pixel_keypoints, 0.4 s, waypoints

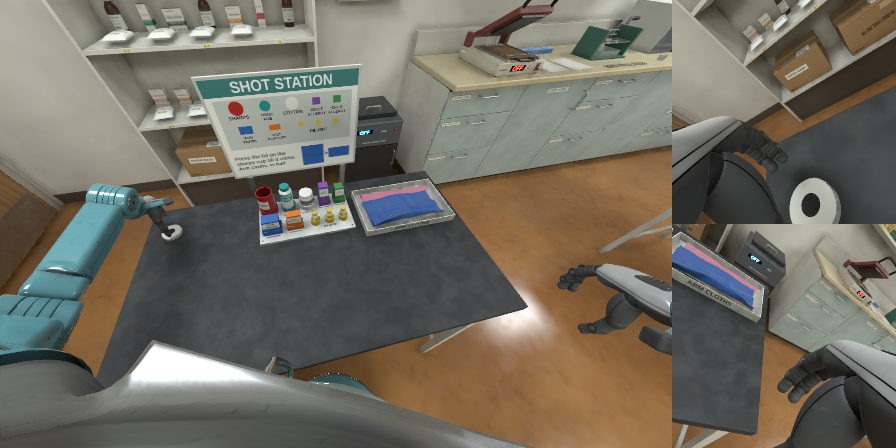R 435 146 404, 0 63 78, 23 -76 61, 62, tips 15 8 124, 21 86 125, 4 85 125. L -545 -3 711, 0 63 78, 59 63 -51, 81, tips 15 1 124, 21 -95 126, 4 -95 126. Base. Camera 609, 0 -63 -78

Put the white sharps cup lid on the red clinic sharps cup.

R809575501749657497728586505t500500500i500500500m500500500 L303457502332511506326485499t500499500i500500500m500500500 B500499500
